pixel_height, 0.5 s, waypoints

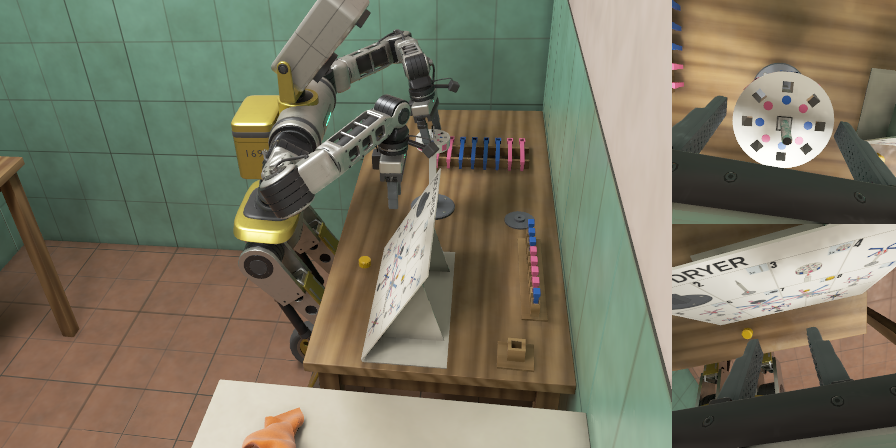R 65 848 1294, 0 100 0, -18 0 -98, 46. L 197 929 1704, 20 98 -6, -30 0 -95, 110. Base. Camera 1165, -5 58 82, 100 8 0

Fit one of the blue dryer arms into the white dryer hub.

R394195317500500499500 L449117269500462503460 B500500500
